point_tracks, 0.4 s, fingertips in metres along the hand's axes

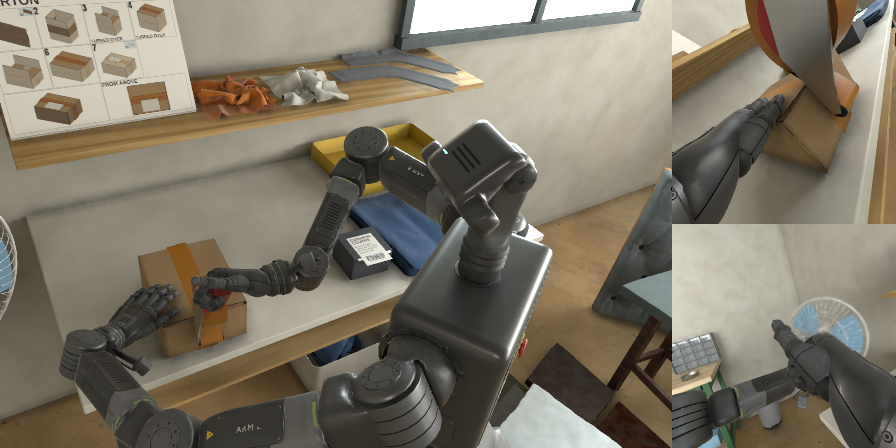R -228 165 956, -50 75 -42, -80 -59 -10, 0, tips 68 94 80, 22 44 72, 5 40 70, -11 40 71, -28 47 81. L -392 240 1216, 4 47 88, -33 84 -43, 29, tips 55 -104 74, 27 -144 96, 4 -153 102, -18 -144 98, -40 -123 85. Base. Camera 1805, 10 -80 -60
0: (240.9, 264.6, 1.007)
1: (205.0, 323.6, 0.957)
2: (195.3, 316.9, 0.955)
3 thumb: (0.068, 0.094, 0.080)
4 index: (0.022, 0.044, 0.072)
5 middle: (0.005, 0.040, 0.070)
6 ring: (-0.011, 0.040, 0.071)
7 little: (-0.028, 0.047, 0.081)
10: (132.8, 316.3, 1.110)
11: (147.4, 345.1, 1.206)
12: (158.1, 323.9, 1.227)
13 thumb: (0.055, -0.104, 0.074)
14 index: (0.027, -0.144, 0.096)
15 middle: (0.004, -0.153, 0.102)
16 ring: (-0.018, -0.144, 0.098)
17 little: (-0.040, -0.123, 0.085)
base: (0.000, 0.000, 0.000)

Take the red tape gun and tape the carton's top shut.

0: (241.2, 266.3, 1.005)
1: (205.2, 325.9, 0.960)
2: (195.5, 319.2, 0.957)
3 thumb: (0.064, 0.095, 0.080)
4 index: (0.022, 0.044, 0.070)
5 middle: (0.005, 0.042, 0.065)
6 ring: (-0.012, 0.041, 0.066)
7 little: (-0.028, 0.046, 0.078)
10: (133.3, 317.4, 1.114)
11: (147.7, 346.4, 1.208)
12: (157.8, 326.9, 1.228)
13 thumb: (0.055, -0.104, 0.075)
14 index: (0.026, -0.141, 0.099)
15 middle: (0.005, -0.147, 0.108)
16 ring: (-0.017, -0.141, 0.103)
17 little: (-0.040, -0.123, 0.086)
